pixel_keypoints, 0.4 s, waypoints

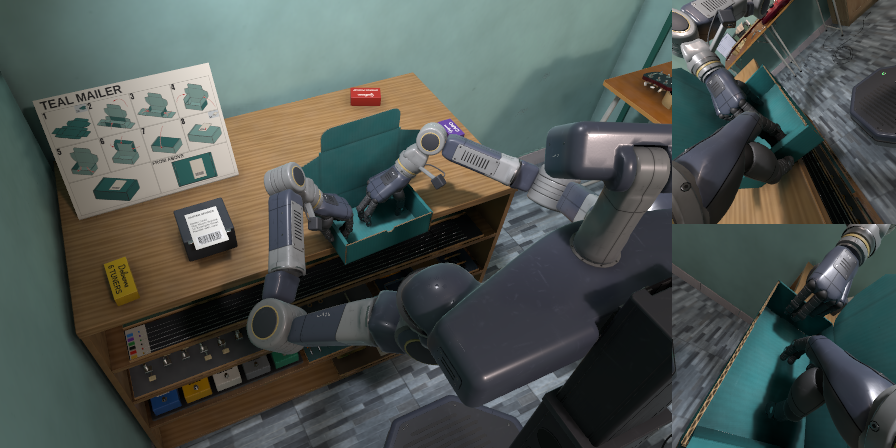R 117 -21 1348, -2 66 75, -93 26 -25, 69, tips 15 4 124, 24 87 125, 6 89 125, -9 41 65, -21 39 58. L -2 30 1273, -4 66 75, -93 26 -28, 4, tips 15 -37 123, 23 -57 124, 5 -56 124, -11 -44 56, -22 -42 51. Base. Camera 1839, 1 -66 -75

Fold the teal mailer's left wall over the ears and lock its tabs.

R548441507560485506531498508t500502500i500502500m500499501r500500500l500500500 L505466509495521505502519505t501483493i499507497m500505497r501501500l501501501 B500500500
